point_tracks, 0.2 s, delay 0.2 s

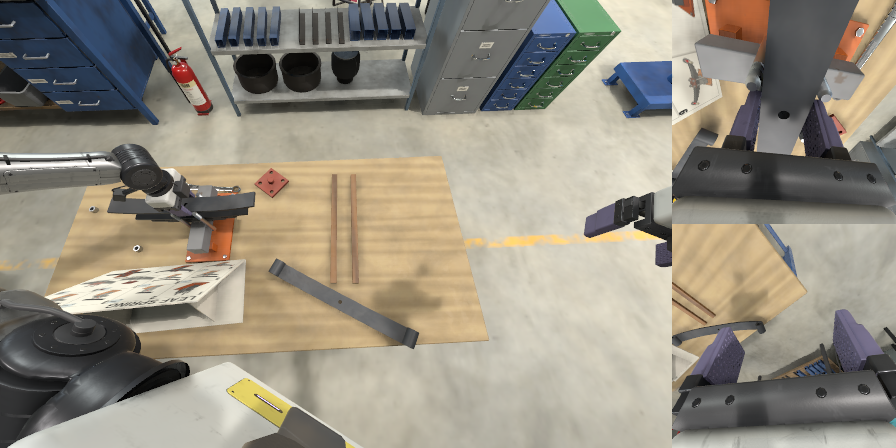R 463 24 378, 0 38 93, 89 43 -17, 94. L -425 -57 674, 0 38 93, -5 -93 37, 45. Base. Camera 1596, 0 -38 -93
0: (752.7, 203.6, 0.266)
1: (590.8, 222.6, 0.387)
2: (670.7, 254.3, 0.368)
10: (153.3, 179.6, 0.563)
11: (185.7, 192.7, 0.686)
12: (181.3, 213.4, 0.662)
base: (0.000, 0.000, 0.000)

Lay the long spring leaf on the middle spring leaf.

0: (752.0, 203.2, 0.267)
1: (590.4, 222.3, 0.388)
2: (670.1, 253.9, 0.368)
10: (160.2, 185.0, 0.586)
11: (189.9, 198.1, 0.707)
12: (186.6, 215.2, 0.687)
